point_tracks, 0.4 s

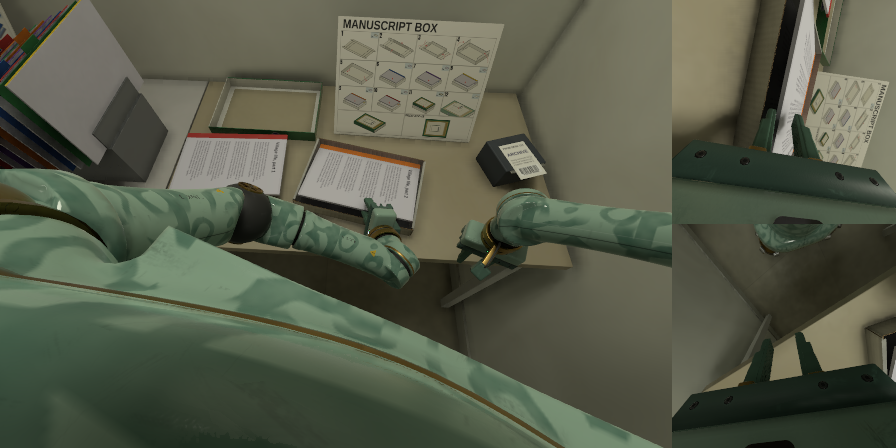R 304 83 640, 1 45 89, -90 -38 21, 32. L 79 -40 709, -15 -56 82, 14 -83 -54, 24. Base. Camera 1476, 0 -45 -89
0: (496.5, 238.4, 0.533)
1: (481.7, 264.8, 0.635)
2: (458.7, 255.4, 0.645)
10: (380.2, 235.5, 0.611)
11: (368.4, 199.3, 0.697)
12: (364.9, 214.4, 0.721)
base: (0.000, 0.000, 0.000)

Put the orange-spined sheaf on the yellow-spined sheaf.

0: (496.6, 238.4, 0.533)
1: (481.7, 264.8, 0.635)
2: (458.7, 255.4, 0.645)
10: (383.9, 242.8, 0.575)
11: (370.5, 205.9, 0.666)
12: (366.6, 221.9, 0.687)
